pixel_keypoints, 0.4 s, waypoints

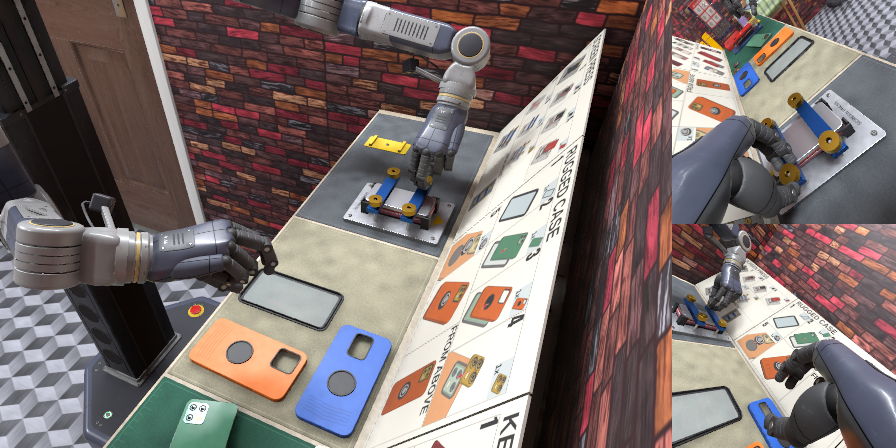R -115 67 679, 53 53 66, 80 -58 -18, 37, tips 15 20 125, 24 73 125, 6 73 125, -10 40 66, -21 39 59. L 170 -89 959, 3 76 65, 53 -57 63, 18, tips 15 -30 124, 25 -62 125, 6 -63 125, -10 -43 56, -22 -42 51. Base. Camera 635, -3 -75 -66

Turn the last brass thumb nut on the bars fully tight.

R349503500398588500428556501t500500500r500501500l500500500 L594345499584418504591438496t500502500i500497501m500497500r500500500l501500500
